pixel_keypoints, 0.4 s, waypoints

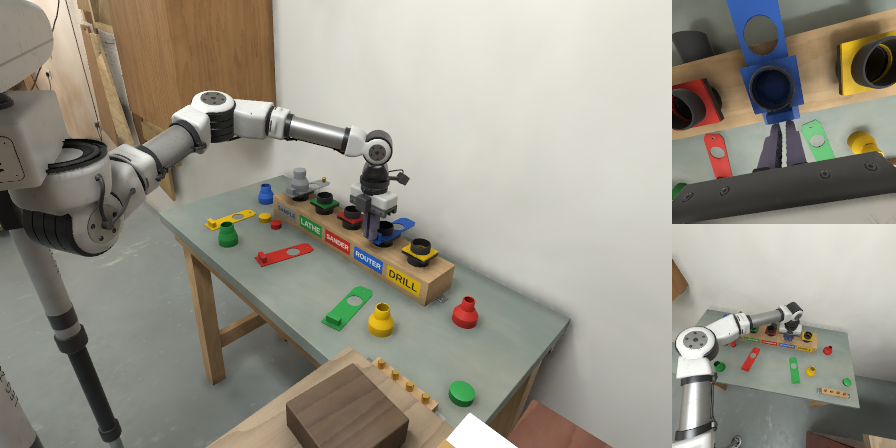R 85 24 1024, -3 87 49, 69 38 -62, 7. Base. Camera 640, 3 -87 -49

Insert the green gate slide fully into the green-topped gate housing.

R537438491528500493538508489 B500500500
